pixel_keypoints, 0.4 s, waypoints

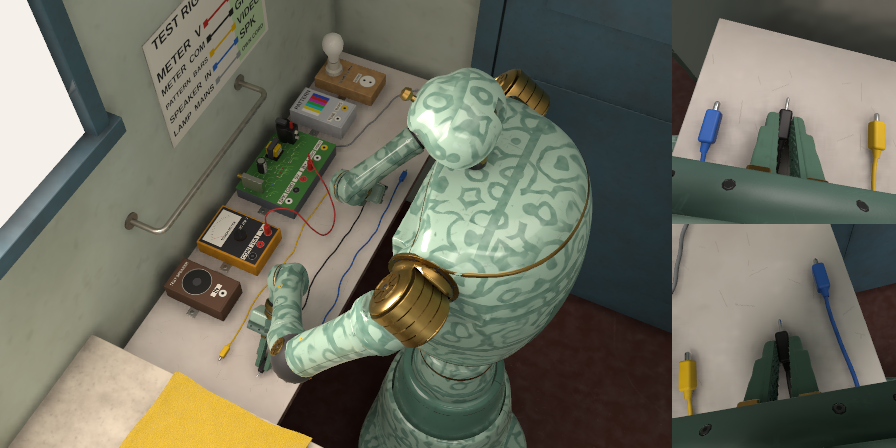R 97 -96 2084, 32 -5 95, 88 37 -28, 12. L -162 314 1814, -28 91 31, -88 -37 28, 12. Base. Camera 1684, -3 -56 -82

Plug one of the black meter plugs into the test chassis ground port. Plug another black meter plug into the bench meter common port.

R527421466528413468534421472 L445598464420661465428666471 B500500500
